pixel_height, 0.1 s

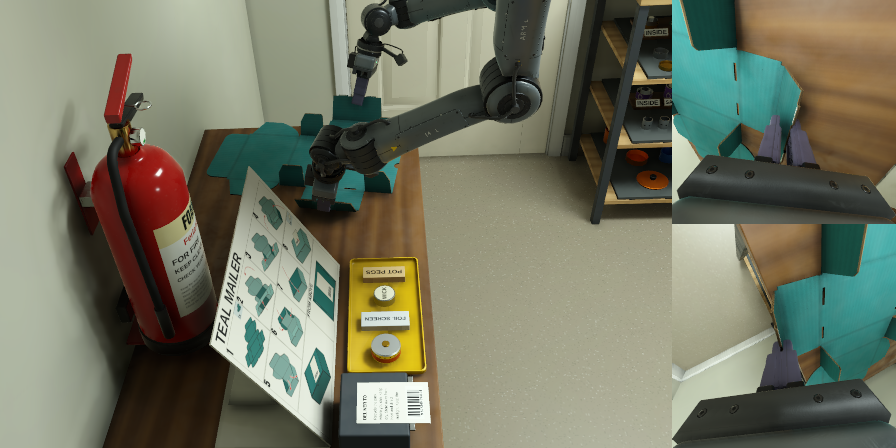R -8 964 1609, -27 93 -25, -19 -30 -93, 2. L -91 977 1208, -14 93 35, -19 32 -93, 14. Base. Camera 1025, -4 65 76, 100 7 0

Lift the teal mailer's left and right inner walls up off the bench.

R357099061499500500498 L324197052499500500486 B500500500
